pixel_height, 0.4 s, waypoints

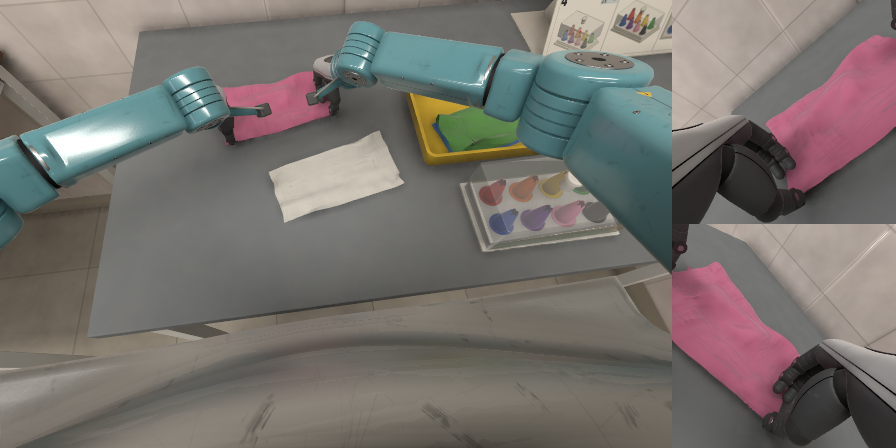R -16 524 517, -1 100 3, -38 -3 92, 23, tips 14 27 124, 22 67 126, 4 65 125. L -218 523 441, -2 100 3, 38 4 -93, 24, tips 14 -27 124, 22 -66 126, 3 -66 125. Base. Head -9 66. Camera 547, 0 91 41, 100 0 0

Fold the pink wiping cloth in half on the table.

R327102020499500500502t501499500i499501500m500502500 L228131021499500500503t501502500i499499499m501499500 E500500
